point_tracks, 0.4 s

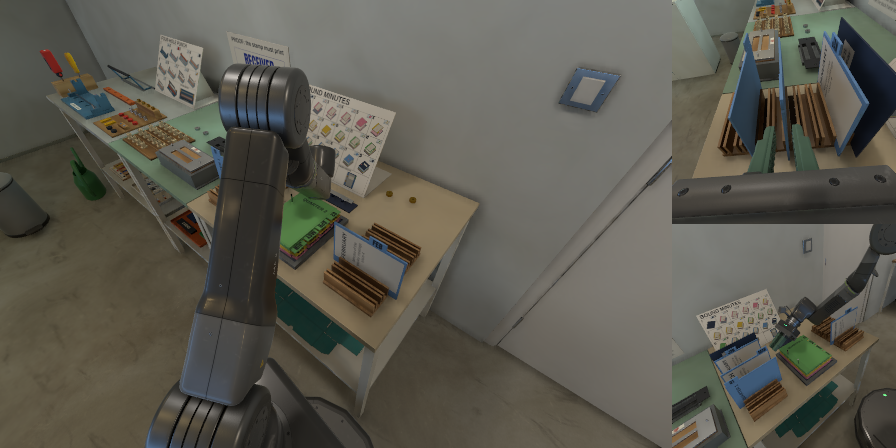R -193 -168 919, -68 -3 73, 63 -53 57, 18. Base. Head -44 45. Camera 1462, 0 -70 -71
0: (295.7, 164.9, 0.831)
1: (268.8, 172.0, 0.908)
2: (278.0, 166.9, 0.929)
base: (0.000, 0.000, 0.000)
head: (-0.773, 0.787)

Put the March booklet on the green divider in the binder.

0: (295.2, 165.8, 0.836)
1: (268.5, 172.7, 0.913)
2: (277.7, 167.6, 0.935)
